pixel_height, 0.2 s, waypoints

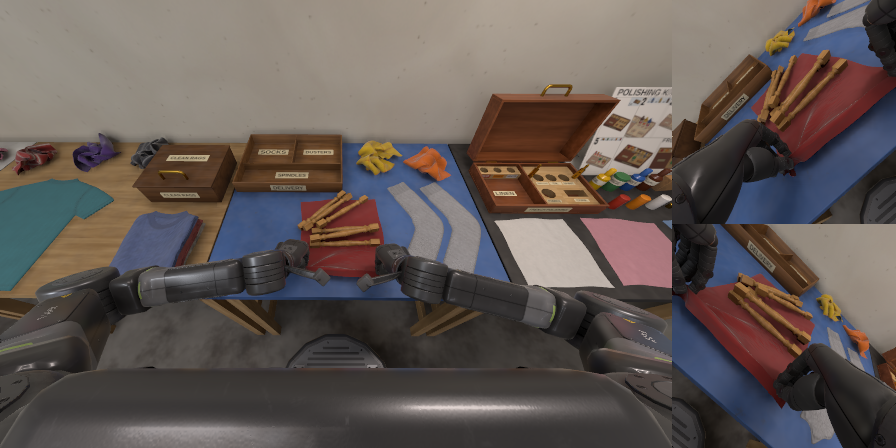R 124 580 248, 0 100 -2, -16 2 99, 0, tips 14 45 123, 22 50 126, 4 52 126, -13 47 122, -28 49 109. L -95 577 258, 0 100 -3, -18 -3 -98, 0, tips 18 -47 125, 21 -61 126, 3 -46 125, -13 -47 122, -27 -49 109. Base. Head 0 54. Camera 622, 0 82 58, 100 0 0

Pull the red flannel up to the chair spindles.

R380274034501500499500t504518492i498488495m501494497r500500500l500501500 L301269039501500500500t500479491i499514495m501505497r500500500l500500500 B500500500
